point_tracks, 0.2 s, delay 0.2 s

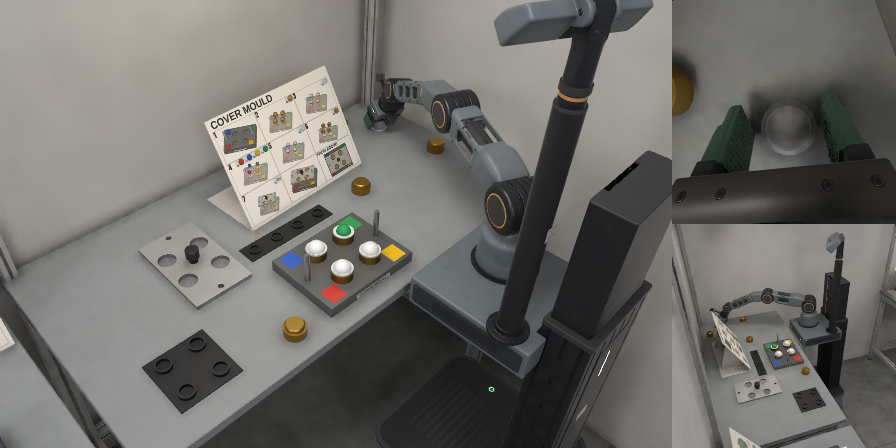R 132 -331 2019, -28 31 91, 88 -30 37, 61. Base. Camera 1967, 1 -76 -65
0: (389.9, 100.6, 1.910)
1: (365.6, 122.1, 2.004)
2: (387.4, 116.1, 2.034)
base: (0.000, 0.000, 0.000)

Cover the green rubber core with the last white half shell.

0: (389.7, 101.0, 1.912)
1: (366.5, 122.1, 2.008)
2: (386.1, 116.6, 2.035)
